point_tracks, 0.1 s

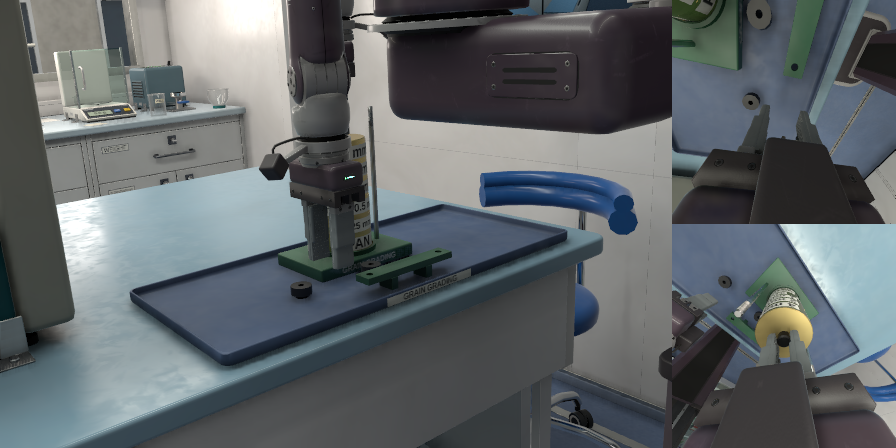R 3 -147 1031, 7 96 26, -13 -25 96, 19. L -7 38 890, 6 96 27, 62 18 -76, 40. Base. Camera 351, -6 -96 -27
0: (331.3, 43.0, 1.000)
1: (338.8, 126.6, 1.013)
2: (335.5, 123.7, 1.050)
10: (323.5, 161.7, 0.857)
11: (344.3, 257.6, 0.867)
12: (315.9, 247.8, 0.913)
base: (0.000, 0.000, 0.000)

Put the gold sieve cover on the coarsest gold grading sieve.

0: (331.9, 42.2, 0.999)
1: (340.2, 126.6, 1.004)
2: (335.3, 122.3, 1.058)
10: (323.5, 161.4, 0.858)
11: (344.2, 257.1, 0.868)
12: (315.9, 247.4, 0.914)
